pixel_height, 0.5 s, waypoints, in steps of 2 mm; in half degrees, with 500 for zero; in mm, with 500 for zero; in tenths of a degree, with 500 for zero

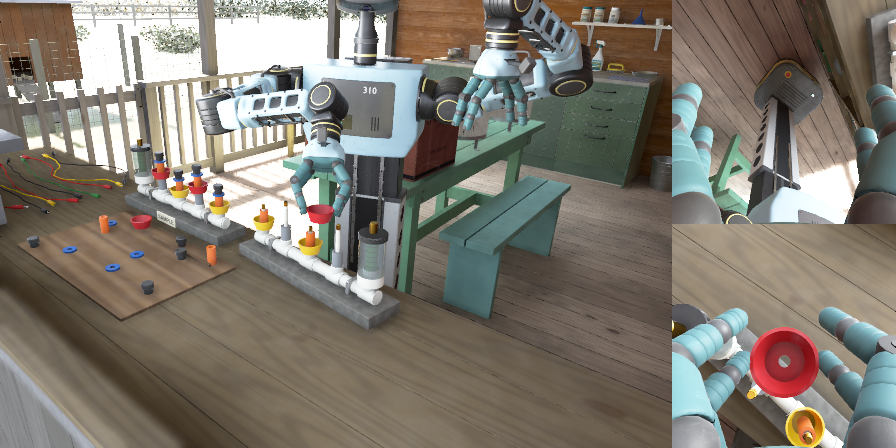R -21 363 913, -5 76 -64, -100 -1 6, 49, tips 18 -33 131, 19 32 131, -19 33 131, -19 -33 131. L 312 211 1017, 0 100 0, -93 0 -38, 112, tips 19 66 131, 19 -66 131, -19 -66 131, -19 66 131. Base. Camera 1465, 1 40 92, 100 -3 0

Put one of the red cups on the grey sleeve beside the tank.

R340213547499486499501t500500500i500500500m500497500r500502500 L489118627 B500500500
